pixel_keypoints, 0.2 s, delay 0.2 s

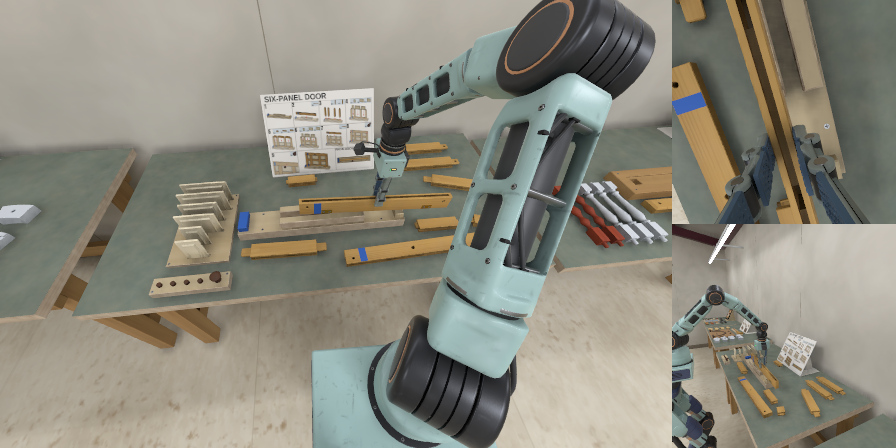R 132 -84 809, -6 61 79, -11 -79 60, 22. Base. Camera 728, 0 -61 -79

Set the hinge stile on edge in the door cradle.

R514412499512462503511452495
